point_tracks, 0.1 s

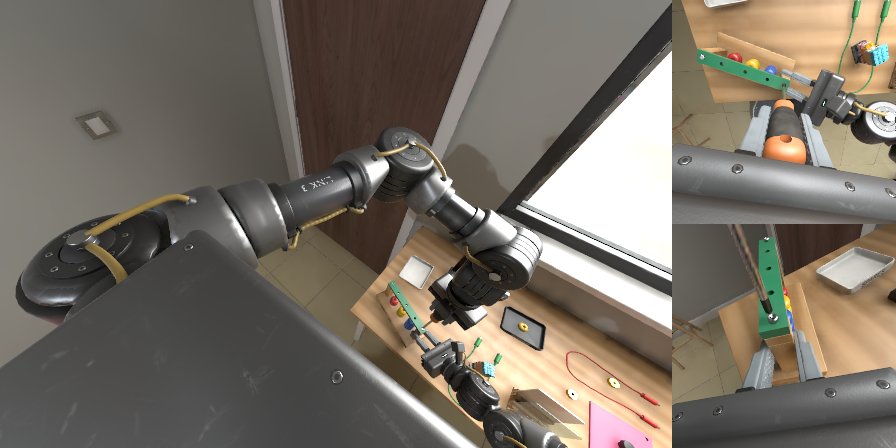R 272 357 735, -37 -34 87, 91 -33 26, 24. L 272 233 584, 0 62 78, 51 67 -53, 32. Base. Camera 871, 0 -62 -78
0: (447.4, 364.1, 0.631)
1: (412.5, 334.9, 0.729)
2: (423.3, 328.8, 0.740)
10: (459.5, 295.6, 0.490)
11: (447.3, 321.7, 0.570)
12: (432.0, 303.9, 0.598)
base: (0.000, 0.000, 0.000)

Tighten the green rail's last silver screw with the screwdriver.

0: (447.3, 364.0, 0.631)
1: (413.2, 334.4, 0.730)
2: (422.5, 329.1, 0.740)
10: (458.9, 295.5, 0.490)
11: (443.0, 314.2, 0.581)
12: (435.1, 310.7, 0.587)
